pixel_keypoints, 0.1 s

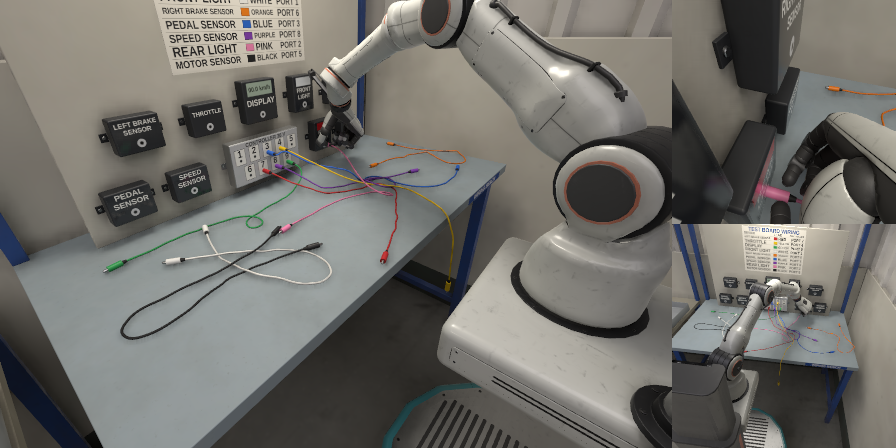R -27 -267 1149, -44 66 60, 68 -18 71, 9, tips 24 44 155, 25 88 156, 9 61 101, -14 57 88, -31 56 80. Base. Camera 422, -2 -86 -52

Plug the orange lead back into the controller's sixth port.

R508335491490379495494379488t500500500i500499500m500500503r500500503l501500502 B500500500
